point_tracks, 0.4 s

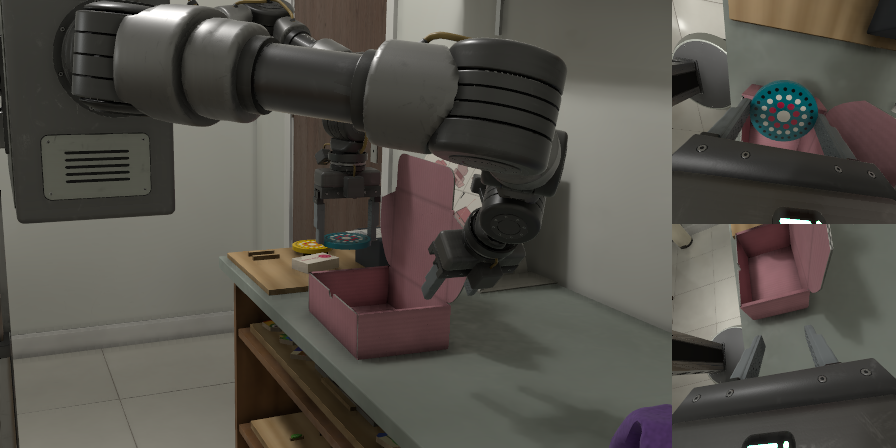R 160 89 1108, -24 54 80, 94 -5 32, 56. L 18 21 1436, -2 98 22, 95 -5 31, 88. Camera 1264, 2 -98 -22
0: (483.4, 241.4, 1.011)
1: (424.7, 288.7, 1.095)
2: (473.6, 284.3, 1.120)
10: (346.8, 168.8, 1.410)
11: (372.9, 232.8, 1.453)
12: (316.7, 236.1, 1.419)

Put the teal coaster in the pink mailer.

0: (483.4, 241.3, 1.011)
1: (424.7, 288.6, 1.095)
2: (473.6, 284.2, 1.120)
10: (364.4, 208.3, 1.348)
11: (390.1, 273.9, 1.391)
12: (334.1, 278.4, 1.357)
